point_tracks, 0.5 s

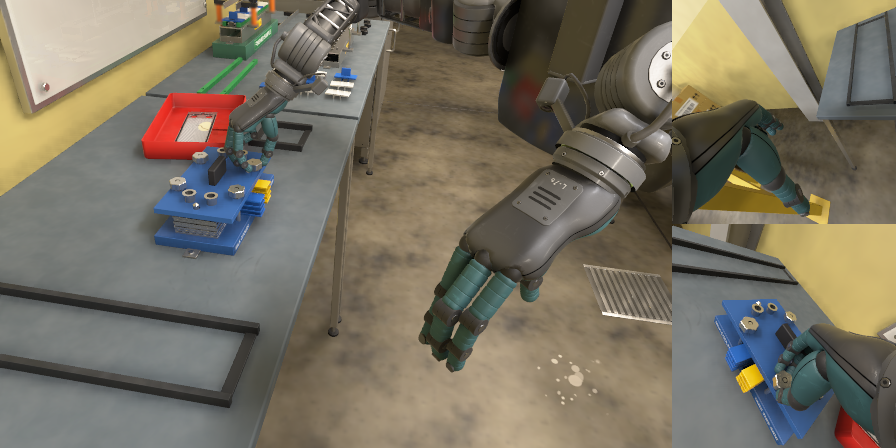R -153 -116 958, -4 83 55, -92 19 -34, 19, tips 9 30 123, 25 62 125, 5 65 125, -10 43 56. L 130 77 443, -5 83 56, 85 -26 46, 96, tips 15 12 123, 21 -106 124, 4 -106 125, -12 -107 122. Base. Camera 533, 5 -83 -56
0: (250.3, 100.1, 0.892)
1: (264.0, 160.1, 0.965)
2: (243.7, 163.1, 0.952)
3: (0.009, 0.030, 0.123)
4: (0.025, 0.062, 0.125)
5: (0.005, 0.065, 0.125)
6: (-0.010, 0.043, 0.056)
10: (519.5, 192.5, 0.376)
11: (528.8, 289.9, 0.470)
12: (433.7, 335.3, 0.416)
13: (0.015, 0.012, 0.123)
14: (0.021, -0.106, 0.124)
15: (0.004, -0.106, 0.125)
16: (-0.012, -0.107, 0.122)
base: (0.000, 0.000, 0.000)

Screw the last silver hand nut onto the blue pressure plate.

0: (249.1, 100.5, 0.894)
1: (258.5, 162.2, 0.960)
2: (246.7, 161.5, 0.961)
3: (0.025, 0.069, 0.104)
4: (0.020, 0.043, 0.117)
5: (0.005, 0.044, 0.116)
10: (518.8, 192.2, 0.376)
11: (528.1, 289.5, 0.470)
12: (433.1, 334.8, 0.416)
